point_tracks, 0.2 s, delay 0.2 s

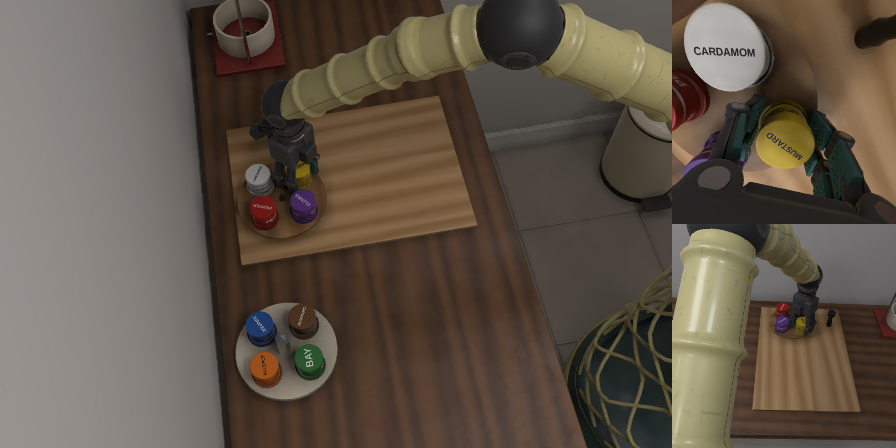R -79 -102 1563, 6 49 87, 58 -73 37, 54. Base. Camera 1341, -5 -50 -87
0: (290.5, 139.6, 1.459)
1: (285.9, 186.5, 1.549)
2: (307.3, 161.3, 1.577)
base: (0.000, 0.000, 0.000)

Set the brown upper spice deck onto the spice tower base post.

0: (289.3, 135.5, 1.445)
1: (286.3, 181.3, 1.537)
2: (305.0, 159.4, 1.561)
